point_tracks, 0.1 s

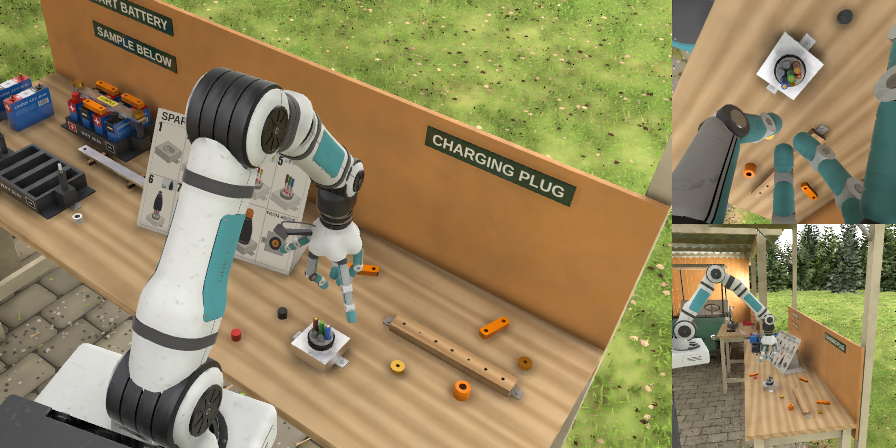R -9 106 1392, -5 76 65, 80 -36 48, 17, tips 0 -16 146, 111 -36 131, 10 13 147, -10 13 147, -108 -35 133. Base. Camera 1207, 5 -76 -65
0: (333.8, 231.1, 1.315)
1: (322.9, 281.7, 1.383)
2: (338.2, 274.2, 1.401)
3: (0.000, -0.016, 0.146)
4: (0.111, -0.036, 0.131)
5: (0.010, 0.013, 0.147)
6: (-0.010, 0.013, 0.147)
7: (-0.108, -0.035, 0.133)
base: (0.000, 0.000, 0.000)

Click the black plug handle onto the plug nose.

0: (335.0, 216.6, 1.293)
1: (323.7, 268.9, 1.361)
2: (339.3, 261.5, 1.379)
3: (0.000, -0.017, 0.146)
4: (0.113, -0.036, 0.129)
7: (-0.112, -0.036, 0.129)
